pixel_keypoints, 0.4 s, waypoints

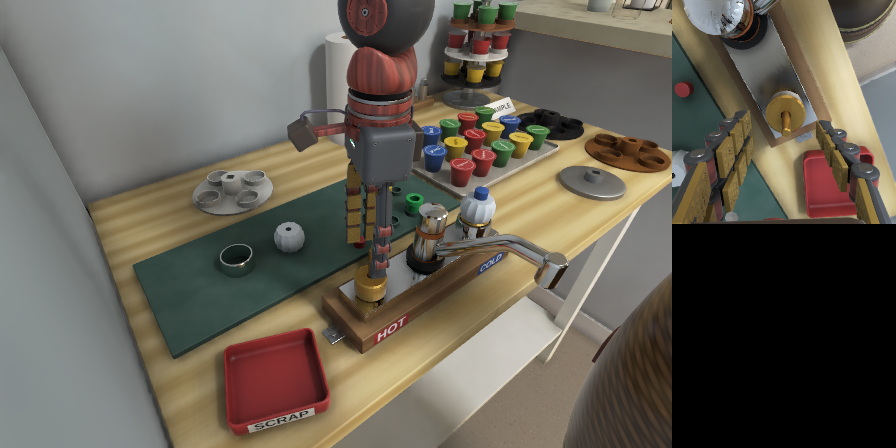R 44 28 499, 1 78 62, 21 61 -77, 62. Camera 471, -2 -78 -62

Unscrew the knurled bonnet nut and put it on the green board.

R537470573536555540529596586
